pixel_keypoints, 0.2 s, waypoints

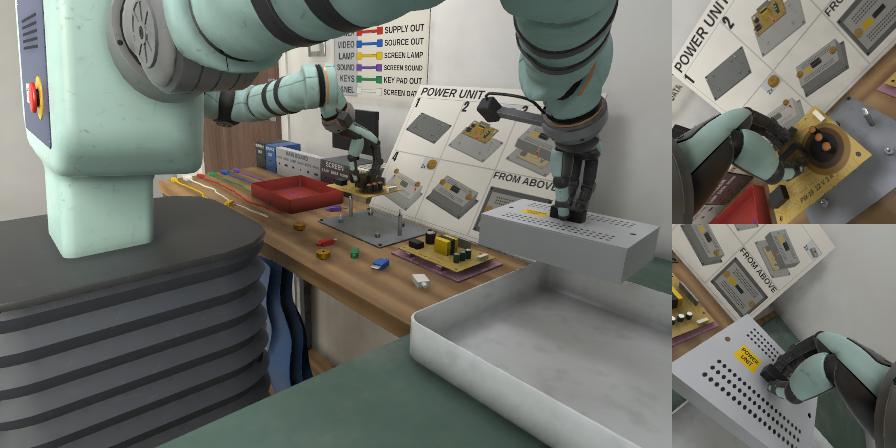R 288 -19 613, 1 95 32, 74 -22 63, 9, tips 12 28 104, 20 50 105, 5 50 105. L 56 -96 986, 1 95 32, -80 20 -56, 23, tips 13 -22 104, 20 -57 105, 6 -57 105. Base. Camera 1144, -1 -95 -32

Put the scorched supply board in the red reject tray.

R743327501725477505732472496t502517494i498491497m499491496 L510333543504421546514418537t501485495i499508498m500508497 B500500500
